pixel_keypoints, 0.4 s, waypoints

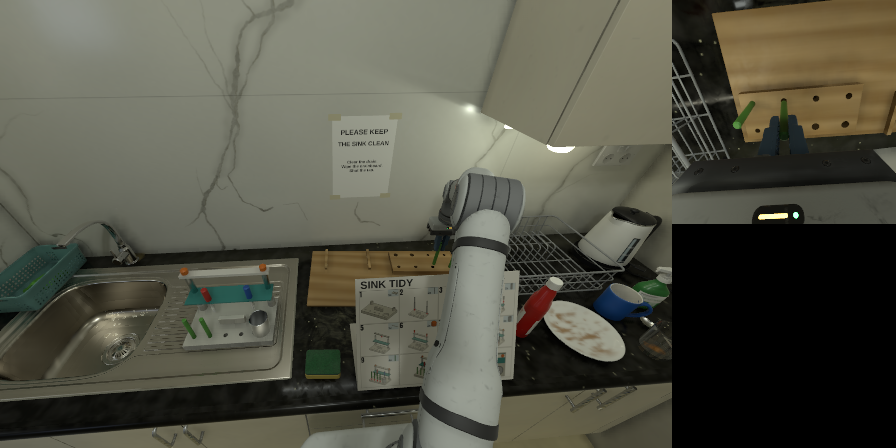R 370 82 918, 0 79 61, -100 0 0, 11. Base. Camera 1634, 0 -80 -61

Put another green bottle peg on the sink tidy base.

R602475429597520435591520435 B500500500
